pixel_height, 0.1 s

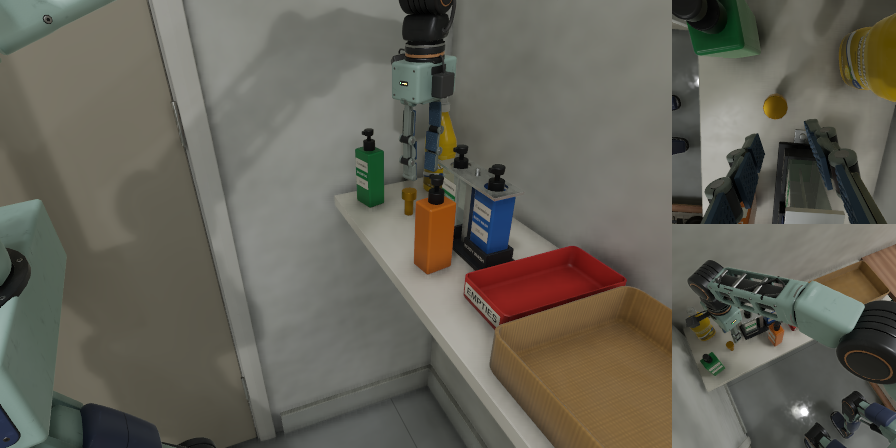R 137 309 738, 0 100 0, 78 -1 62, 45. Camera 421, -3 50 87, 100 6 0

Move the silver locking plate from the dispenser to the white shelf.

R435148147500510500522
